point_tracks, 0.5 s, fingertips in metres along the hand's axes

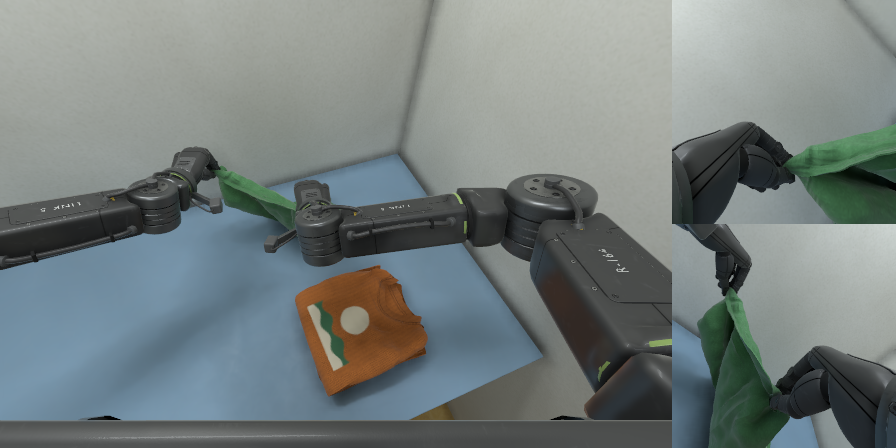R -63 -33 616, -8 23 97, -17 -96 22, 0, tips 12 31 105, 18 43 106, 4 42 106, -10 38 102, -23 40 92. L -266 -114 648, 1 6 100, -2 100 -6, 0, tips 10 -35 105, 21 -38 104, 2 -43 106, -11 -38 103, -23 -39 92. Base. Head 0 54. Camera 1498, 0 -58 -82
0: (302.8, 186.4, 0.499)
1: (305.3, 211.4, 0.613)
2: (303.8, 202.3, 0.618)
3 thumb: (0.012, 0.031, 0.105)
4 index: (0.018, 0.043, 0.106)
5 middle: (0.004, 0.042, 0.106)
6 ring: (-0.010, 0.038, 0.102)
7 little: (-0.023, 0.040, 0.092)
10: (184.4, 154.7, 0.528)
11: (212.6, 175.1, 0.647)
12: (213.0, 166.1, 0.648)
13 thumb: (0.010, -0.035, 0.105)
14 index: (0.021, -0.038, 0.104)
15 middle: (0.002, -0.043, 0.106)
16 ring: (-0.011, -0.038, 0.103)
17 little: (-0.023, -0.039, 0.092)
base: (0.000, 0.000, 0.000)
head: (0.000, 0.951)

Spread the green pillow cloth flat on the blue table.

0: (318.7, 131.4, 0.426)
1: (314.1, 161.3, 0.544)
2: (311.8, 150.7, 0.545)
3 thumb: (0.014, 0.048, 0.099)
4 index: (0.016, 0.034, 0.103)
5 middle: (0.004, 0.038, 0.103)
10: (155.6, 112.6, 0.445)
11: (197.9, 138.9, 0.565)
12: (198.6, 128.2, 0.564)
13 thumb: (0.014, -0.053, 0.098)
14 index: (0.016, -0.031, 0.100)
15 middle: (0.004, -0.037, 0.103)
